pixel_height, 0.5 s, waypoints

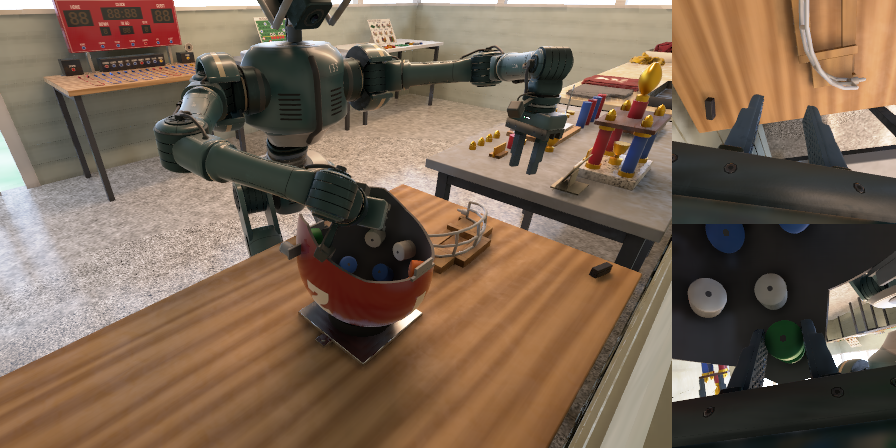R 59 363 631, 31 60 74, -92 -1 40, 34. L 416 320 795, -1 100 -1, -36 1 93, 40. Base. Camera 556, 0 51 86, 100 0 0

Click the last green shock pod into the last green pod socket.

R368214195500500499466 L522164236500500500499 B500500500
